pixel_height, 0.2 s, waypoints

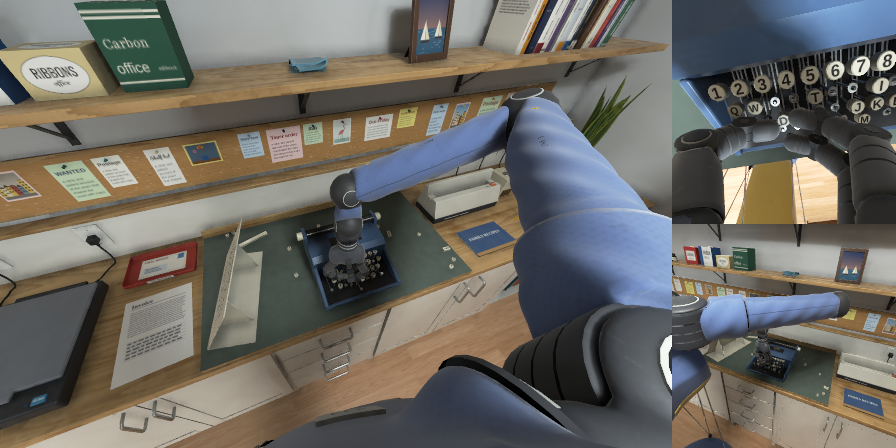R 32 714 448, 0 100 0, 99 0 11, 7, tips 0 -17 159, 15 14 160, -15 12 160. Base. Head -20 45. Camera 798, 0 71 70, 100 0 0

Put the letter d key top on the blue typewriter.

R345276083500500500504t500497500i500502500m500503500 B500500500 E500500
